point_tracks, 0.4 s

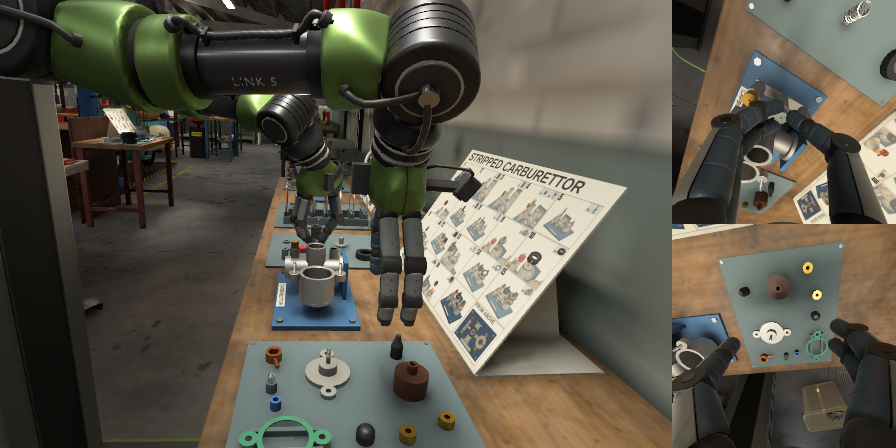R 56 66 436, -5 96 28, 7 29 -96, 99, tips 0 -59 145, 12 57 147, -12 57 147. L -38 28 754, -7 96 29, 86 -9 50, 3, tips 0 11 144, 12 -8 146, -12 -10 146. Base. Camera 331, 6 -96 -28
0: (395.5, 175.7, 0.402)
1: (376.0, 262.1, 0.493)
2: (396.8, 309.2, 0.379)
3: (0.000, -0.059, 0.145)
4: (0.012, 0.057, 0.147)
5: (-0.012, 0.057, 0.147)
10: (319.1, 175.8, 0.719)
11: (320.7, 236.8, 0.760)
12: (310.0, 238.1, 0.748)
13: (0.000, 0.011, 0.144)
14: (0.012, -0.008, 0.146)
15: (-0.012, -0.010, 0.146)
base: (0.000, 0.000, 0.000)

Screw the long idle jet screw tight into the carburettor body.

0: (395.6, 175.8, 0.402)
1: (376.0, 262.2, 0.493)
2: (396.9, 309.3, 0.379)
4: (0.012, 0.058, 0.146)
5: (-0.012, 0.058, 0.146)
10: (318.6, 175.4, 0.717)
11: (320.8, 238.1, 0.749)
12: (310.6, 236.9, 0.753)
13: (0.000, 0.007, 0.142)
14: (0.012, -0.005, 0.144)
15: (-0.012, -0.006, 0.144)
